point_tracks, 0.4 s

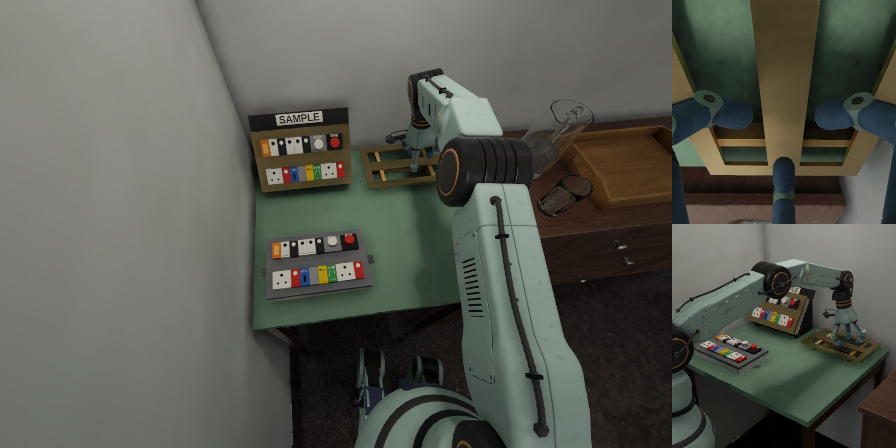R 265 -209 844, 20 47 86, 37 -85 38, 50, tips 0 -33 134, 28 16 134, -29 16 134. Base. Camera 666, 0 -50 -87
0: (420.2, 129.4, 0.741)
1: (414.5, 166.6, 0.831)
2: (419.9, 150.2, 0.858)
3: (0.000, -0.033, 0.134)
4: (0.028, 0.016, 0.134)
5: (-0.029, 0.016, 0.134)
base: (0.000, 0.000, 0.000)

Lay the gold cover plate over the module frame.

0: (418.7, 133.7, 0.754)
1: (413.2, 169.8, 0.844)
2: (418.6, 153.5, 0.871)
4: (0.029, 0.016, 0.134)
5: (-0.029, 0.017, 0.134)
